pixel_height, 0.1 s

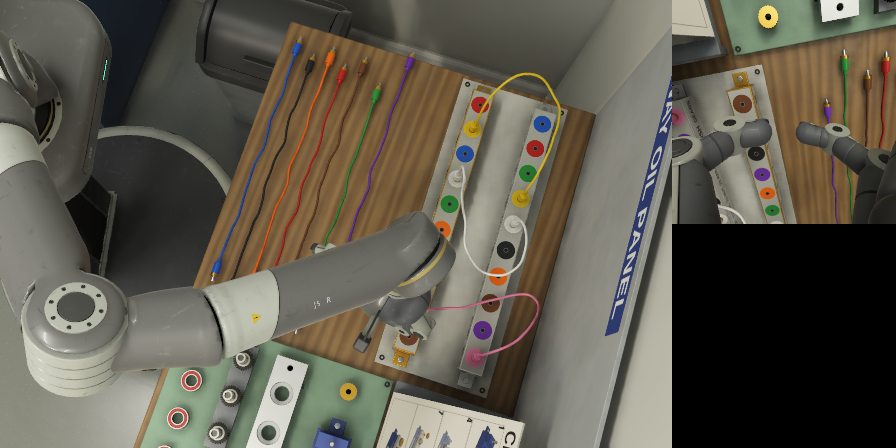R 65 1286 165, -10 99 -12, -85 -3 52, 22, tips 0 -24 158, 30 123 159, 0 21 160, -30 123 158. Base. Camera 1408, 0 97 23, 100 0 0

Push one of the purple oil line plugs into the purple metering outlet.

R376311119511507488501t500500501i500502499m500500500r500504496 B500500500
